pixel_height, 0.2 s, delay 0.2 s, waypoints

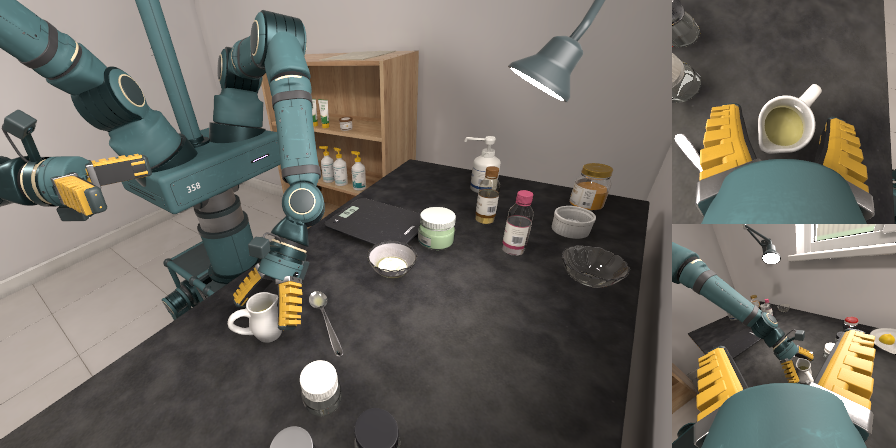R -312 168 435, 100 9 3, 3 -5 -100, 87. L -162 410 398, -41 70 -59, -82 0 57, 73. Camera 459, -5 52 85, 100 10 0

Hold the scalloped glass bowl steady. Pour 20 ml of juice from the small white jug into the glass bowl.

R133188279 L268298067500500500499
